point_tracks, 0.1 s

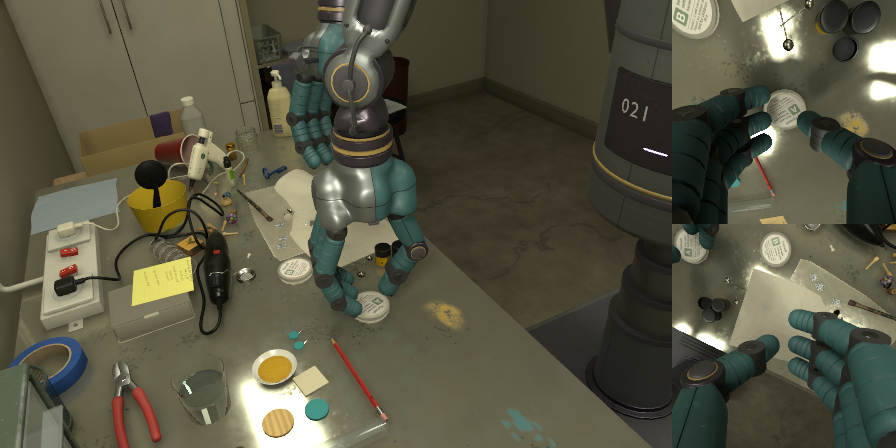R -3 -136 1000, -5 92 39, -78 -28 55, 11, tips 0 -21 232, 37 18 235, 0 18 235, -37 18 235. L 52 98 851, 6 83 55, 99 -14 9, 33, tips 0 32 232, 37 -29 235, 0 -29 235, -37 -29 234. Camera 610, -10 -83 -55
0: (336.6, 87.7, 0.953)
1: (339.7, 153.5, 0.992)
2: (327.1, 150.2, 1.009)
3: (0.000, -0.021, 0.232)
4: (0.037, 0.018, 0.235)
5: (0.000, 0.018, 0.235)
6: (-0.037, 0.018, 0.235)
10: (364.5, 222.0, 0.784)
11: (383.1, 281.1, 0.853)
12: (350.9, 286.0, 0.848)
13: (0.000, 0.032, 0.232)
14: (0.037, -0.029, 0.235)
15: (0.000, -0.029, 0.235)
16: (-0.037, -0.029, 0.234)

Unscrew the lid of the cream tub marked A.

0: (336.5, 87.7, 0.953)
1: (340.8, 153.8, 0.990)
2: (325.9, 149.9, 1.010)
3: (0.000, -0.026, 0.232)
4: (0.037, 0.023, 0.235)
5: (0.000, 0.023, 0.235)
6: (-0.037, 0.023, 0.235)
10: (363.4, 225.5, 0.789)
11: (383.4, 283.8, 0.857)
12: (351.1, 289.2, 0.852)
13: (0.000, 0.033, 0.232)
14: (0.037, -0.030, 0.235)
15: (0.000, -0.030, 0.235)
